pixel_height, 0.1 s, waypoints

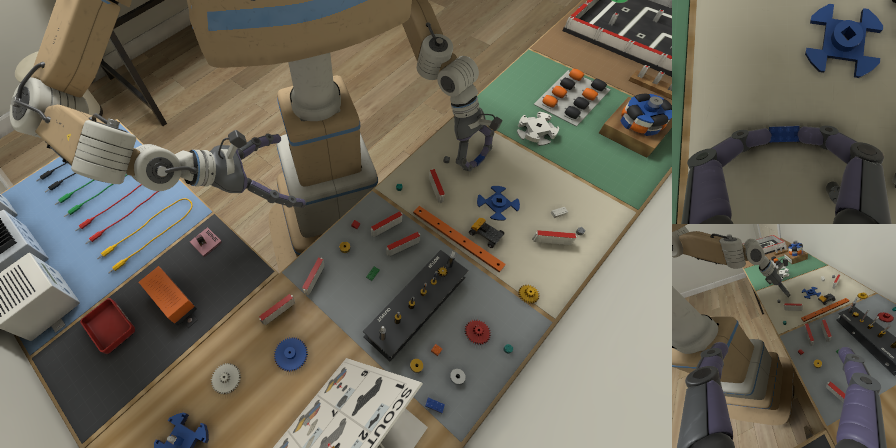R -144 626 504, 75 55 36, 34 15 -93, 126, tips 0 -74 146, 0 74 147. L 292 865 691, 32 89 -32, -70 0 -71, 28, tips 0 23 129, 0 -21 130. Base. Camera 865, -7 85 52, 100 8 0

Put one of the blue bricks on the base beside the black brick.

R285169239500500500500 L478161000501499500485t500496499i500504499 B500500500
